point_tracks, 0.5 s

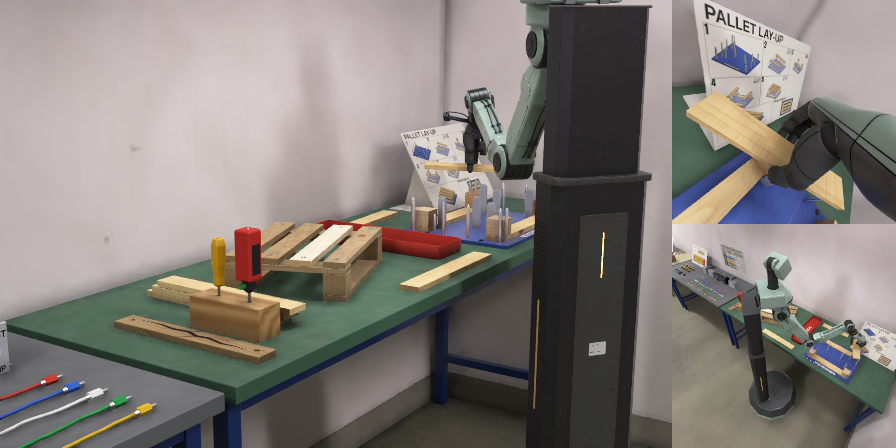R 441 -194 3150, -1 96 26, 19 -26 95, 49, tips 19 21 149, 31 89 150, 8 89 150, -13 52 67. Base. Camera 1496, 0 -98 -21
0: (471.5, 127.6, 3.118)
1: (469.2, 166.0, 3.117)
2: (470.4, 161.8, 3.182)
3: (0.019, 0.021, 0.149)
4: (0.031, 0.089, 0.150)
5: (0.008, 0.089, 0.150)
6: (-0.013, 0.052, 0.067)
base: (0.000, 0.000, 0.000)

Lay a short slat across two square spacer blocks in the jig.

0: (504.6, 133.4, 3.105)
1: (500.2, 171.3, 3.109)
2: (506.3, 168.9, 3.155)
3: (0.021, 0.049, 0.143)
4: (0.030, 0.075, 0.147)
5: (0.007, 0.076, 0.146)
